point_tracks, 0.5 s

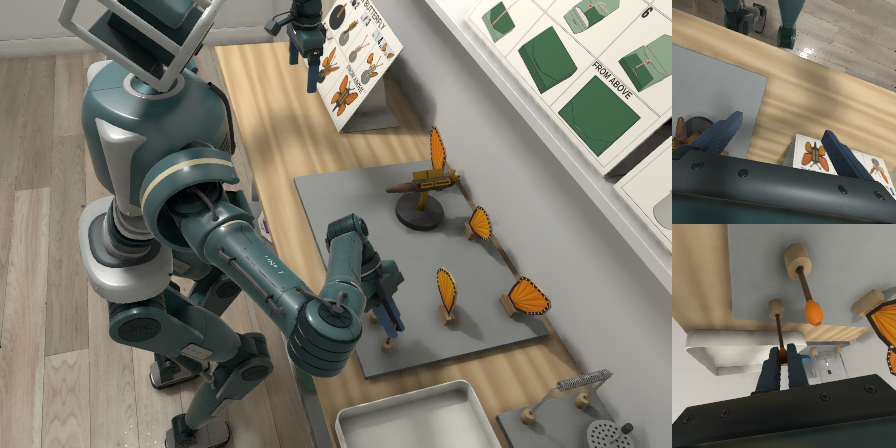R 112 199 1074, 44 87 22, 68 -48 55, 11. L -78 -351 1307, -10 68 73, -38 -70 60, 110. Base. Camera 1003, 10 -68 -73
0: (367.0, 273.8, 1.047)
1: (388.6, 332.0, 1.065)
2: (398.6, 322.6, 1.082)
10: (304.5, 23.8, 1.220)
11: (292.2, 57.3, 1.346)
12: (311.6, 87.6, 1.268)
base: (0.000, 0.000, 0.000)

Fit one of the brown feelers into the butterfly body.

0: (368.3, 267.5, 1.034)
1: (391.8, 325.0, 1.055)
2: (398.6, 318.8, 1.066)
10: (304.5, 23.8, 1.220)
11: (292.1, 57.3, 1.346)
12: (311.6, 87.6, 1.268)
